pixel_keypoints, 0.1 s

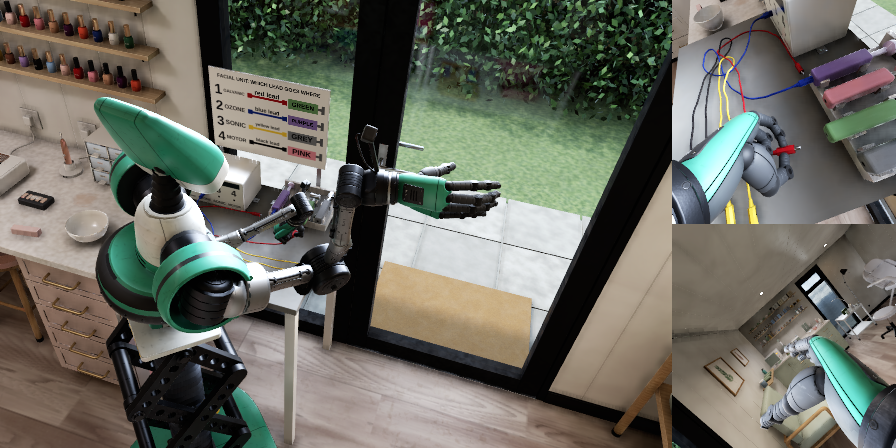R 247 -85 1033, 87 -23 43, 49 41 -77, 96, tips 15 -12 123, 21 106 124, 4 106 125, -13 107 122, -28 104 102. L -138 44 1881, 30 55 78, 94 -3 -35, 1, tips 17 -36 106, 21 -57 107, 7 -46 62, -10 -44 55, -22 -42 50. Base. Camera 1294, 6 -76 -65

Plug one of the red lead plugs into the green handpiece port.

R580449500 L446486502460517503457517500t502489495i500510495m500500500r500500500l500500500 B500500500
